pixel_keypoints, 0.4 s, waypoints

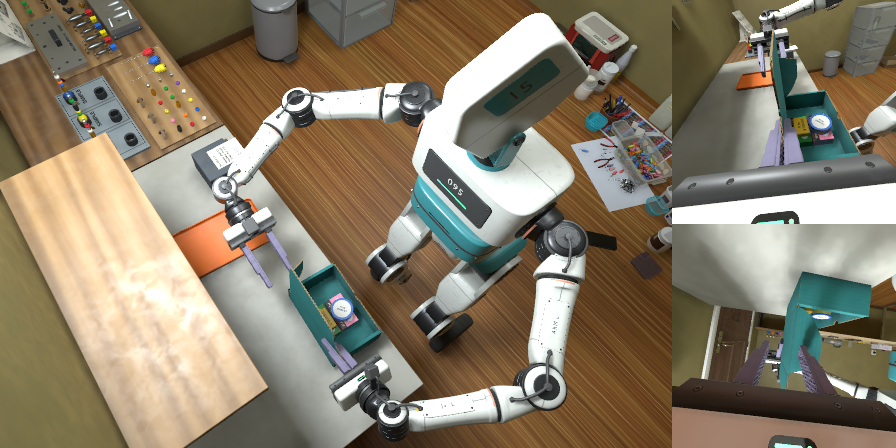R -142 131 1235, 54 84 -6, 81 -50 30, 54. L -17 284 1176, -51 -42 75, 83 -48 29, 3. Base. Camera 2120, 4 -46 -89

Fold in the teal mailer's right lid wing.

R430541490442615490469589492 L518723500493673499488678501 B500500500
